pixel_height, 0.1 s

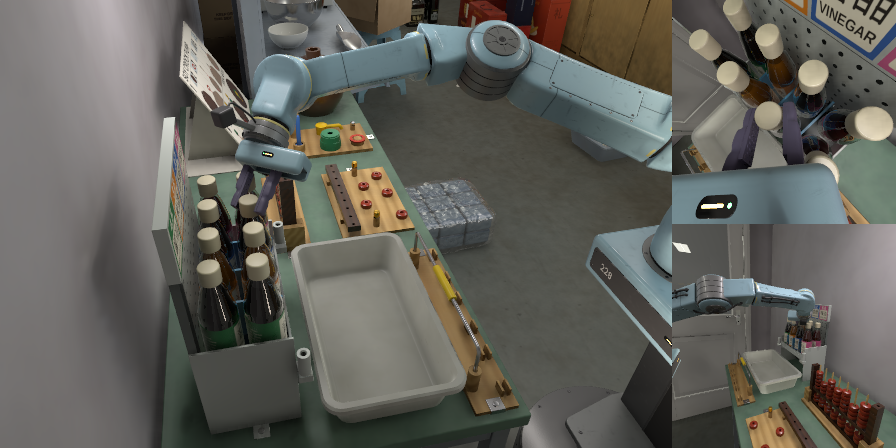R -145 439 630, -33 59 -74, -91 0 41, 27. Base. Camera 726, -1 61 79, 100 2 0

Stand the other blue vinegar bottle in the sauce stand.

R241200287500500500515 B500500500
